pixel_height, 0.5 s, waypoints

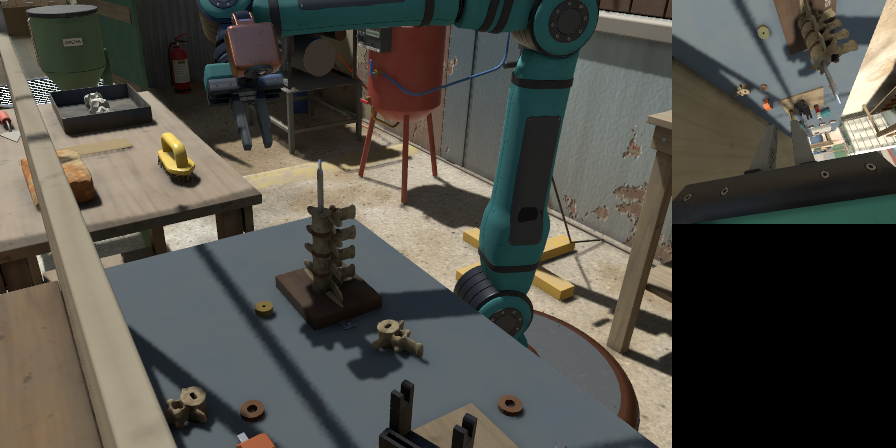R -119 288 835, 25 72 -65, 94 0 35, 20. Camera 579, 0 46 89, 100 0 0

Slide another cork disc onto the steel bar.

R233165288495536499528
